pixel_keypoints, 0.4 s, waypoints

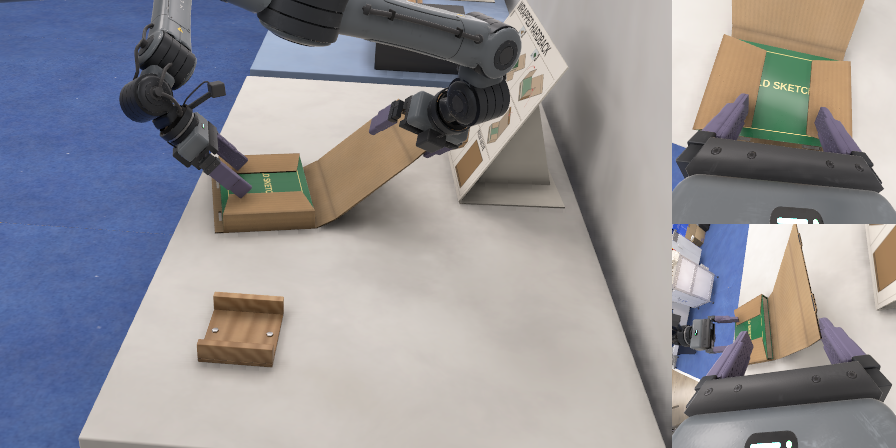R 110 -142 1351, -43 17 89, 87 33 36, 94. L -169 -87 1452, 68 57 47, 15 51 -85, 94. Base. Camera 1577, 4 -86 -51

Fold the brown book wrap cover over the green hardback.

R580301477510303475564352479 L353364502406451502403406502 B500500500
